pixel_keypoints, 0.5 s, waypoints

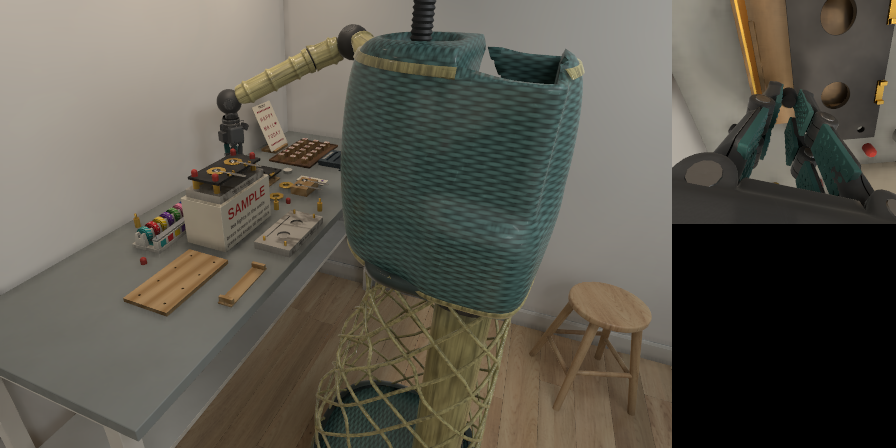R -383 -231 1702, -2 87 49, 68 37 -63, 15. Base. Camera 1575, 2 -87 -49

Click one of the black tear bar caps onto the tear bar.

R373386395374435396379437402 B500500500
